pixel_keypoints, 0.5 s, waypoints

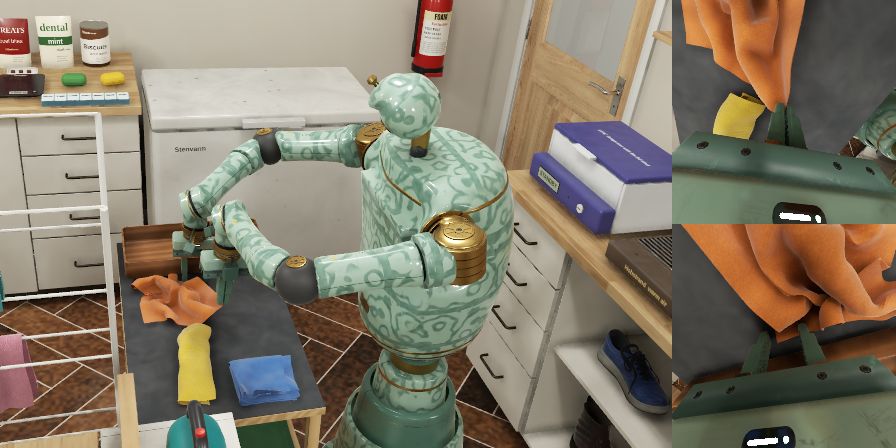R -353 132 1937, -11 86 49, -97 1 -23, 40. L -260 171 1777, -16 86 48, 92 -5 39, 2. Base. Camera 1132, 8 -86 -50

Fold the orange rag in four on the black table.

R360520502371580502347581502 L391543500390608499383610501 B500500500
